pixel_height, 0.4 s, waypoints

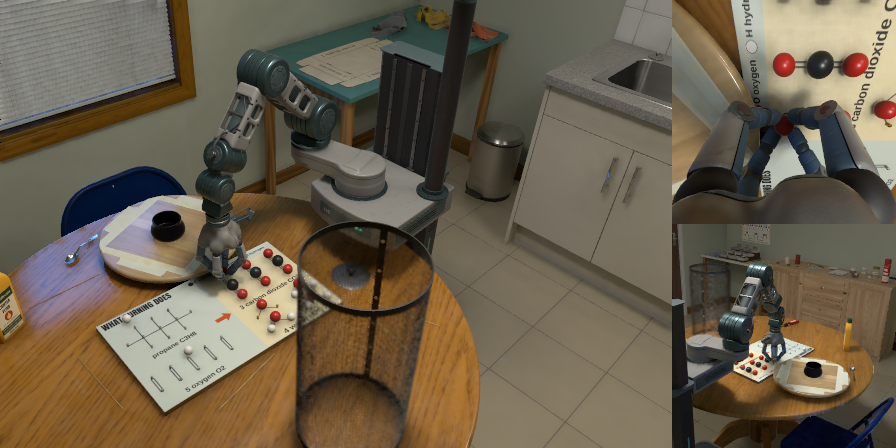R -245 1082 1211, 0 100 0, -4 0 -100, 19, tips 0 -18 156, 19 0 156, 0 20 157, -19 0 157. Base. Camera 1135, 3 60 80, 100 -5 0

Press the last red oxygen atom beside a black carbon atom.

R222274032500500500485t500536473i450501452m500449450r550501452 B500500500
